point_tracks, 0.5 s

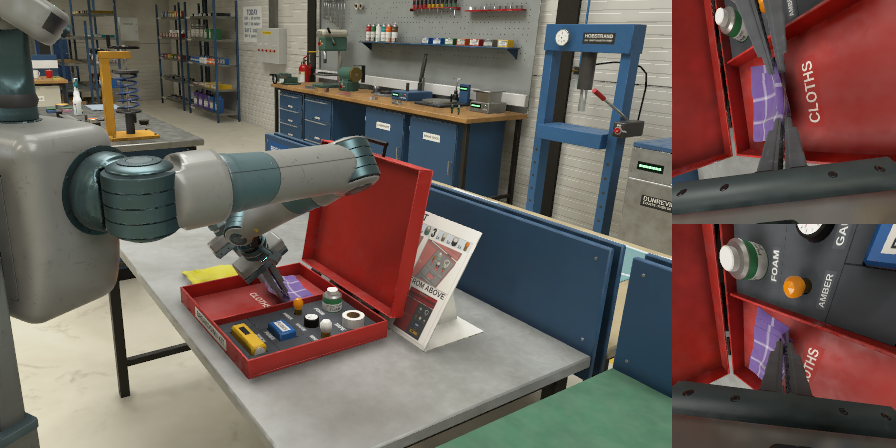R -145 172 1544, 28 64 71, -73 62 -27, 6. L -199 143 1626, 56 78 28, -73 63 -27, 4. Base. Camera 1513, 2 -95 -31
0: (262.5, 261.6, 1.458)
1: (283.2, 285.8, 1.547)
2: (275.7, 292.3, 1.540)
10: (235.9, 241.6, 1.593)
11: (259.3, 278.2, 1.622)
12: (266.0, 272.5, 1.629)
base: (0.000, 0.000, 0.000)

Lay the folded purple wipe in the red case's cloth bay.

0: (258.1, 267.4, 1.456)
1: (279.0, 291.5, 1.545)
2: (271.7, 297.8, 1.538)
10: (232.0, 246.9, 1.590)
11: (255.4, 283.4, 1.620)
12: (262.1, 277.8, 1.627)
